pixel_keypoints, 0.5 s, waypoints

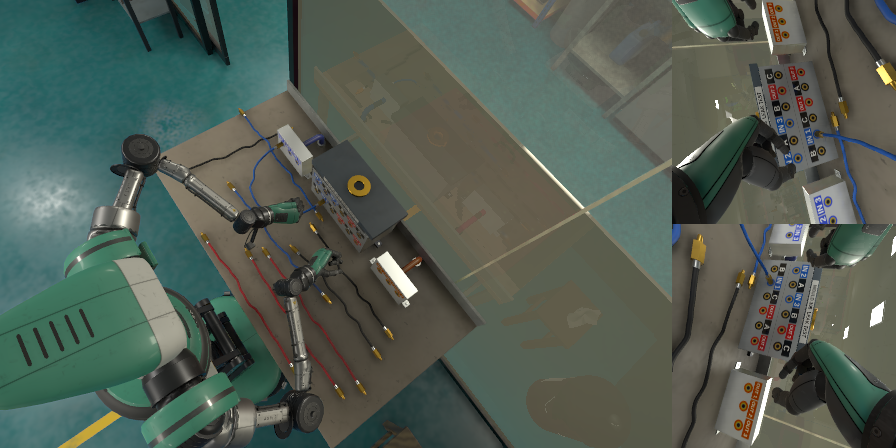R 10 134 1211, 76 27 60, 4 -93 36, 7, tips 15 31 124, 15 62 125, 6 43 74, -10 41 66, -21 39 60. L -142 -67 1277, 15 -52 84, -97 -26 1, 7, tips 15 -31 124, 16 -62 125, 6 -43 74, -10 -40 66, -21 -39 60. Base. Camera 1354, 9 -36 -93

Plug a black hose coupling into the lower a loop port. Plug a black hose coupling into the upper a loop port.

R515583514533624496539610498t500500500i500500500m500500500r500500500l500500500 L484515521473488514477486517t500500500i499500500m500500500r500500500l500500500 B500499500
